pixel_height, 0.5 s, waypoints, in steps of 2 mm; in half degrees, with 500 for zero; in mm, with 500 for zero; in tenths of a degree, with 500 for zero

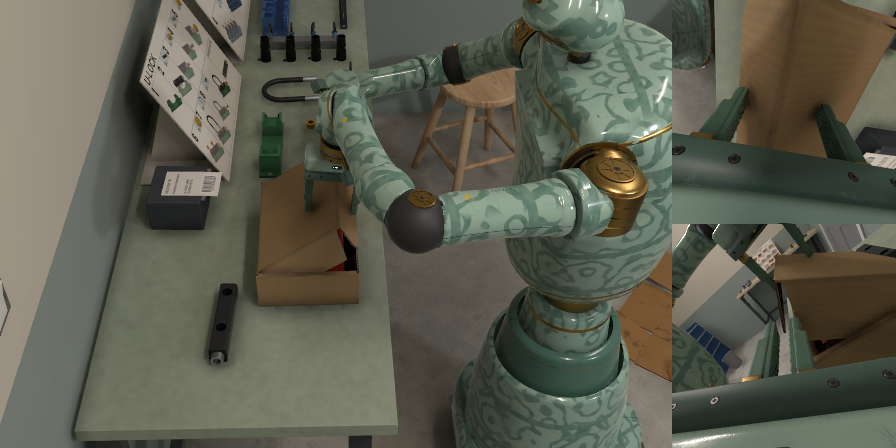R 6 1066 1402, 1 4 -100, -91 41 1, 12. L -20 1051 1222, -11 99 -1, -99 -11 -1, 73. Base. Camera 2058, -1 67 74, 100 1 0

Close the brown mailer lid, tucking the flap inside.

R321139504546509546514 L332212495500500520489 B500500500
